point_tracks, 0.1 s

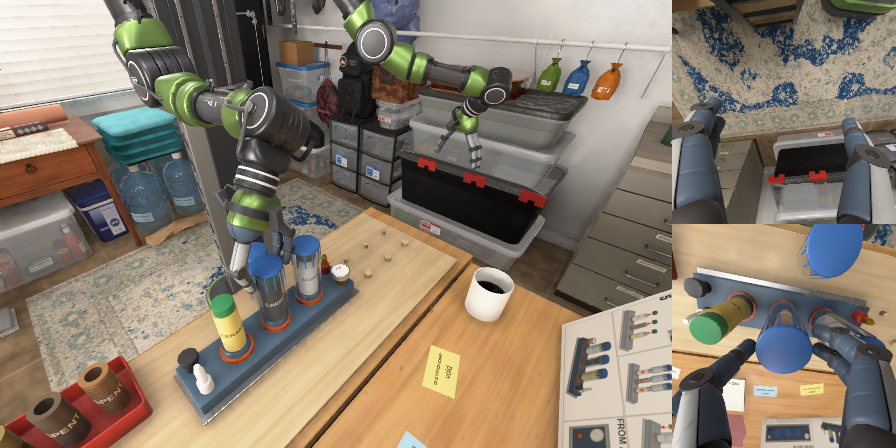R -116 75 513, 1 80 59, 47 -53 71, 61, tips 0 -39 146, 12 38 146, -12 39 147. L 392 -221 1002, 0 81 59, -55 -49 68, 126, tips 0 75 145, 12 -74 147, -12 -74 147. Base. Camera 1383, -1 -81 -59
0: (253.3, 208.3, 0.442)
1: (249.4, 284.2, 0.485)
2: (279.8, 253.6, 0.542)
3: (0.000, -0.039, 0.146)
4: (0.012, 0.038, 0.146)
5: (-0.012, 0.039, 0.147)
10: (463.9, 118.1, 0.931)
11: (437.6, 148.0, 1.051)
12: (474.2, 163.2, 0.952)
13: (0.000, 0.075, 0.145)
14: (0.012, -0.074, 0.147)
15: (-0.012, -0.074, 0.147)
base: (0.000, 0.000, 0.000)

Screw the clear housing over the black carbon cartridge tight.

0: (253.6, 208.2, 0.443)
1: (261.6, 286.5, 0.481)
2: (269.1, 252.3, 0.546)
5: (-0.012, 0.038, 0.147)
10: (463.9, 118.1, 0.931)
11: (437.7, 148.0, 1.051)
12: (474.2, 163.2, 0.952)
